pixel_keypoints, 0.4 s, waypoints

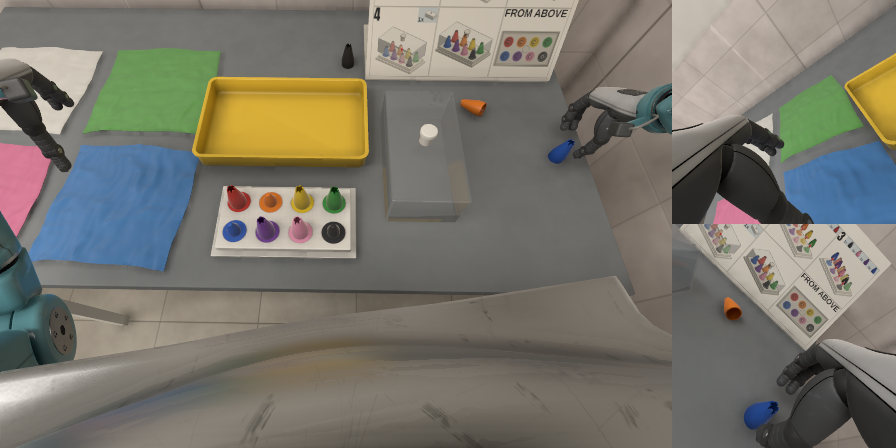R 446 -161 605, -1 41 91, 1 -91 41, 49, tips 15 15 124, 21 79 126, 4 79 125. L -389 -133 459, 0 41 91, 33 86 -39, 96, tips 15 12 123, 21 -106 124, 4 -106 125. Base. Head -9 66. Camera 547, 0 -41 -91

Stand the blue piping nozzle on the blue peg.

R768324576726414562717368563t500500500i500500500m500499500 L145248500 E500500
